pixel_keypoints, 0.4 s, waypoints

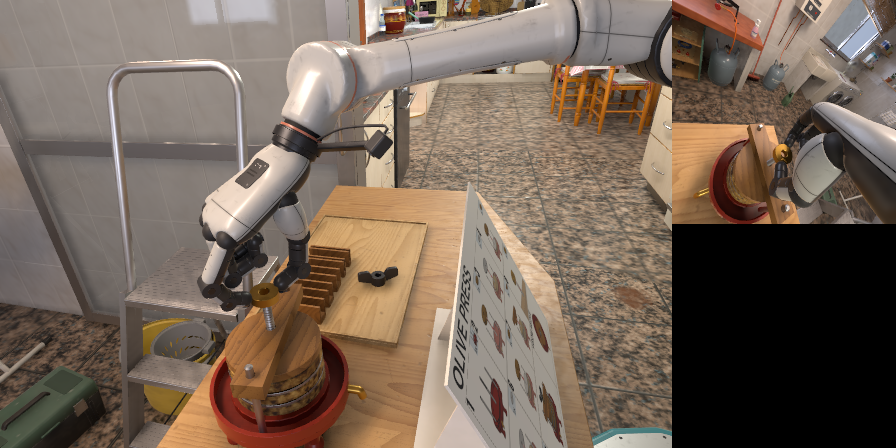R -94 96 581, 4 89 46, -81 30 -50, 17, tips 25 42 154, 24 95 156, 9 64 90, -14 60 80, -31 60 72. Base. Camera 555, -7 -88 -47

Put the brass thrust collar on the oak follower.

R418511521436623512422633526t500506498i501494498m500500500r500500500l501500500 B500500500
